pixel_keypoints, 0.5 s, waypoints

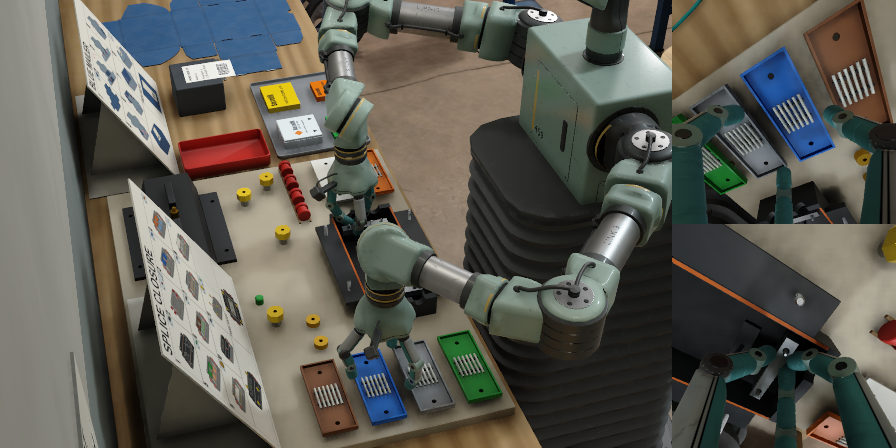R 36 -1 1978, 6 81 59, -26 -56 79, 10, tips 0 -18 146, 7 8 143, -7 8 143. L 78 224 1659, 3 78 63, -96 19 -19, 90, tips 0 53 147, 46 -26 146, -46 -26 146. Base. Camera 1291, -2 -78 -62

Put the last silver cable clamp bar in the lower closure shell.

R515419500522508496515486504t500495501i514504504m486504504 L547626500513719500582696500t500500500i500500500m500500500 B500500500
